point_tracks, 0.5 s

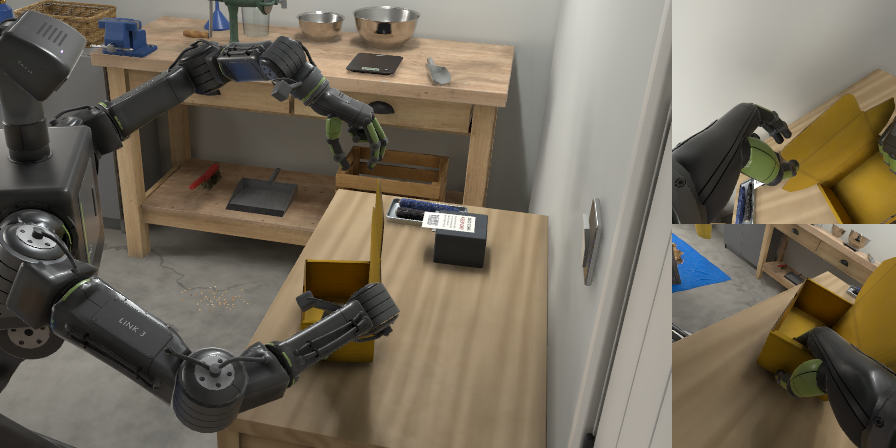R -21 229 1382, -29 81 50, -7 -54 84, 5, tips 15 45 122, 21 65 125, 4 65 124, -13 63 122, -28 64 109. L 40 -111 1393, 18 89 42, -96 7 25, 32, tips 15 -23 124, 24 -71 125, 6 -70 125, -10 -40 66, -22 -39 60. Base. Camera 871, 3 -88 -47
0: (343.4, 300.2, 1.322)
1: (323.7, 356.6, 1.372)
2: (322.9, 347.1, 1.393)
3: (0.015, 0.045, 0.122)
4: (0.021, 0.065, 0.125)
5: (0.004, 0.065, 0.124)
6: (-0.013, 0.063, 0.122)
7: (-0.028, 0.064, 0.109)
10: (345.8, 96.6, 1.342)
11: (343.1, 162.2, 1.399)
12: (371.4, 159.6, 1.386)
13: (0.015, -0.023, 0.124)
14: (0.024, -0.071, 0.125)
15: (0.006, -0.070, 0.125)
16: (-0.010, -0.040, 0.066)
17: (-0.022, -0.039, 0.060)
base: (0.000, 0.000, 0.000)

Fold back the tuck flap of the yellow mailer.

0: (344.9, 304.0, 1.326)
1: (322.8, 359.1, 1.376)
2: (322.2, 351.5, 1.392)
3: (0.017, 0.060, 0.116)
4: (0.021, 0.057, 0.122)
5: (0.004, 0.064, 0.124)
6: (-0.013, 0.061, 0.121)
7: (-0.027, 0.064, 0.109)
10: (355.2, 101.4, 1.329)
11: (352.5, 167.1, 1.387)
12: (381.2, 163.6, 1.377)
14: (0.024, -0.070, 0.125)
15: (0.006, -0.071, 0.125)
17: (-0.021, -0.039, 0.060)
